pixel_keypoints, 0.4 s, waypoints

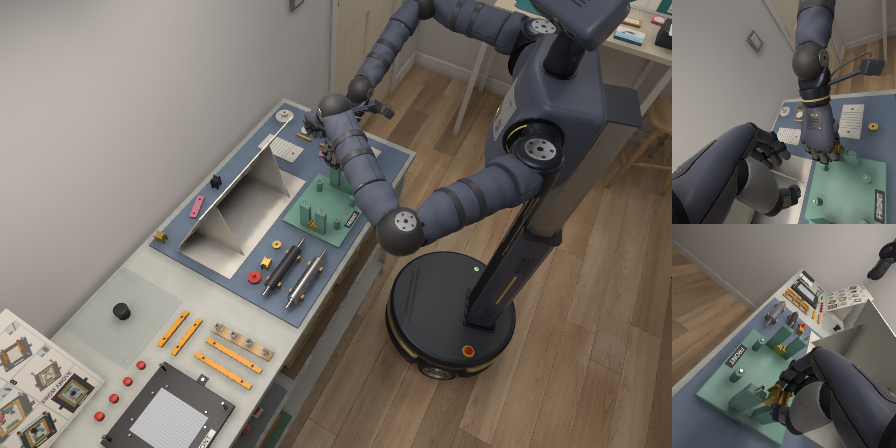R 22 -184 1407, -6 59 80, -48 69 -54, 17, tips 15 30 124, 21 62 126, 4 62 125, -11 68 123, -29 72 111. L -22 -219 1219, -3 57 82, 26 80 -55, 35, tips 15 -22 124, 22 -72 125, 4 -72 125, -13 -72 122, -28 -74 109. Base. Camera 1194, 4 -57 -82

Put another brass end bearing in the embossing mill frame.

R509373517508413513504419519t500510497i500495498m500495498r500499501l500500500 L491320500493387498488361502t500501500i500500500m500500500r501500500l500500500 B500500500
